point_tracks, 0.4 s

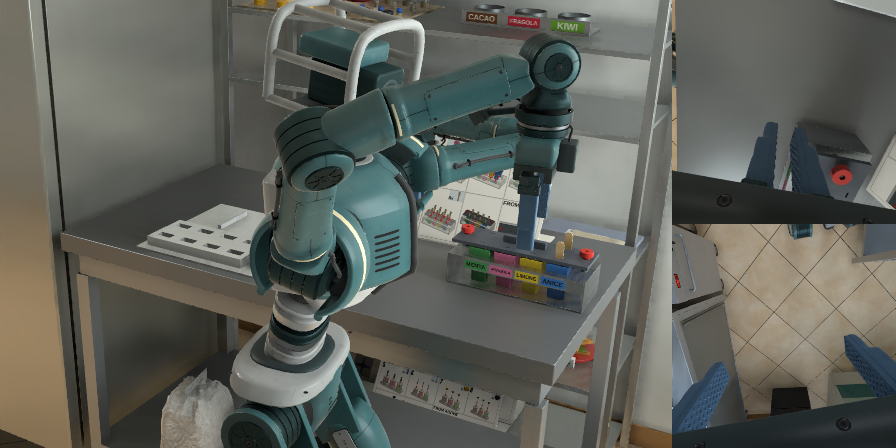R 252 -1 1219, -2 93 37, 33 -34 88, 110. L 184 -40 2147, -1 93 36, 49 -31 82, 14. Base. Camera 930, 2 -93 -36
0: (541.1, 131.8, 1.175)
1: (523.7, 240.5, 1.162)
2: (539.2, 206.0, 1.276)
10: (419.3, 154.0, 2.104)
11: (420.0, 202.8, 2.161)
12: (413.7, 207.3, 2.133)
base: (0.000, 0.000, 0.000)

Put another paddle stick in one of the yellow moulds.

0: (540.8, 131.7, 1.175)
1: (523.5, 240.3, 1.162)
2: (538.9, 205.9, 1.277)
10: (374.8, 149.7, 2.128)
11: (376.4, 198.1, 2.186)
12: (369.6, 202.4, 2.158)
